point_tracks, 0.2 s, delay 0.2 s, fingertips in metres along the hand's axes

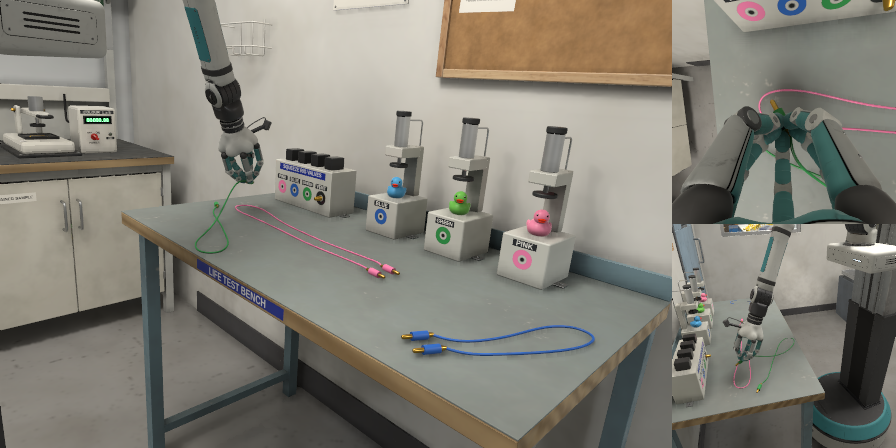R -247 -132 1370, 13 78 61, -24 62 -75, 9, tips 0 -12 145, 11 -4 145, 9 9 146, -9 9 146, -11 -4 145. Base. Camera 358, 7 -96 -27
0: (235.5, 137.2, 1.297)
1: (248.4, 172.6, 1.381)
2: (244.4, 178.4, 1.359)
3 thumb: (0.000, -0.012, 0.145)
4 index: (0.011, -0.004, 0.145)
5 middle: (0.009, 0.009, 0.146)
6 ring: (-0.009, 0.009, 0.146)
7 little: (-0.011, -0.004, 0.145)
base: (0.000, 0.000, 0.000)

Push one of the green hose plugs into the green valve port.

0: (249.5, 143.1, 1.309)
1: (268.2, 178.2, 1.382)
2: (264.7, 182.3, 1.369)
3 thumb: (0.000, -0.010, 0.144)
4 index: (0.007, -0.003, 0.143)
5 middle: (0.004, 0.006, 0.143)
6 ring: (-0.004, 0.006, 0.143)
7 little: (-0.007, -0.003, 0.143)
